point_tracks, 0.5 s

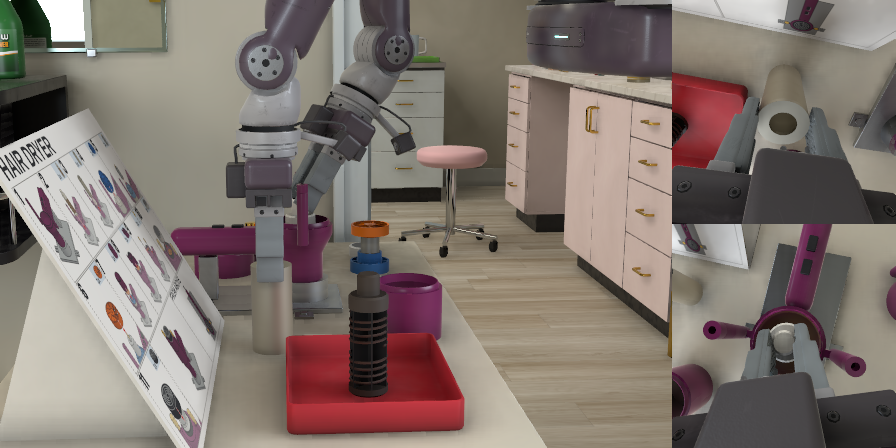R -44 -33 1286, -48 88 -7, -45 -18 88, 20. L -73 46 1104, 0 98 20, -6 -20 98, 45. Base. Camera 361, 0 -98 -20
0: (345.4, 116.8, 1.295)
1: (307.8, 199.7, 1.269)
2: (294.7, 194.9, 1.304)
10: (267.5, 156.7, 1.080)
11: (269.2, 257.3, 1.136)
12: (269.1, 271.1, 1.072)
base: (0.000, 0.000, 0.000)

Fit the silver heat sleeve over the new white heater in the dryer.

0: (346.1, 115.7, 1.294)
1: (311.0, 199.7, 1.263)
2: (293.4, 193.0, 1.310)
10: (268.1, 156.7, 1.080)
11: (269.8, 258.3, 1.131)
12: (269.7, 270.0, 1.077)
